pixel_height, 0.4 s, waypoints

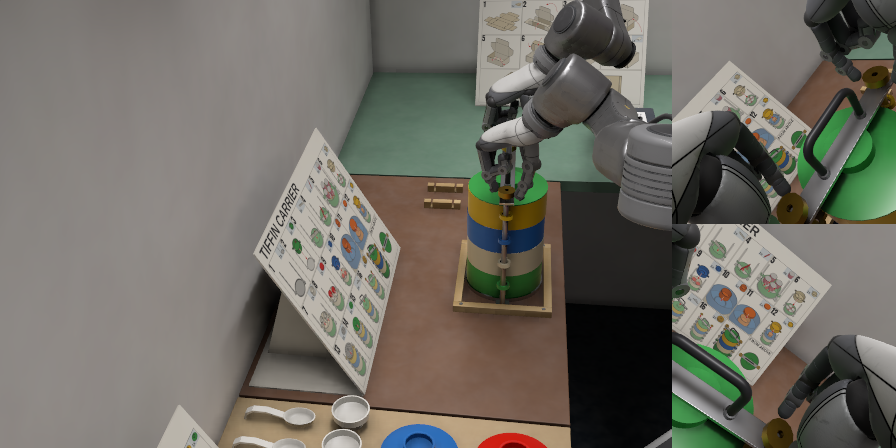R 261 705 1373, 0 100 1, -98 0 20, 20, tips 14 25 134, 16 75 135, 7 46 72, -11 44 66. L 230 705 1211, 1 100 0, 78 0 -62, 18, tips 15 -27 134, 16 -73 136, 7 -48 68, -11 -46 60. Base. Camera 950, -4 53 85, 100 7 0

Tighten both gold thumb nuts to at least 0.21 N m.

R507141244499401499498t500502500i500500500m500501506r500499504 L505187244499413501499t499500500i500500500m500503508r500503510 B500500500
